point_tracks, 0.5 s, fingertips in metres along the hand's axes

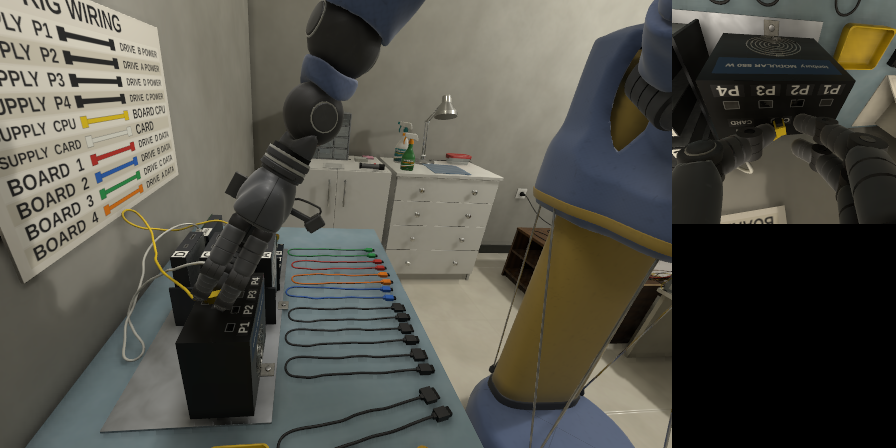R -163 86 416, -51 85 13, 15 24 -96, 18, tips 0 -21 177, 15 20 178, -15 19 178. Base. Camera 1231, 7 -91 -41
0: (258.8, 210.6, 0.400)
1: (220.6, 279.0, 0.434)
2: (214.5, 291.0, 0.398)
3 thumb: (0.000, -0.021, 0.177)
4 index: (0.015, 0.020, 0.178)
5 middle: (-0.015, 0.019, 0.178)
base: (0.000, 0.000, 0.000)

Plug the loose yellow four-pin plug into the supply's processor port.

0: (253.4, 211.7, 0.394)
1: (216.5, 278.5, 0.434)
2: (206.7, 290.4, 0.397)
